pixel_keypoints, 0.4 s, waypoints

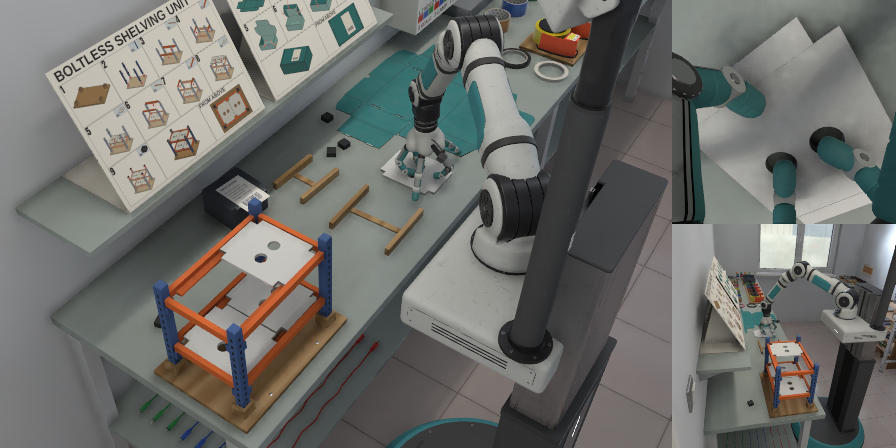R 235 -133 2153, 6 75 66, -82 -34 46, 50, tips 0 -33 134, 113 -37 130, 19 27 134, -19 27 134, -113 -37 129. Base. Camera 1417, 1 -72 -70

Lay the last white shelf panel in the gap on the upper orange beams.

R588372503595432505579422500t500511498i500500500m492490498r507489498l500500500 B500499499
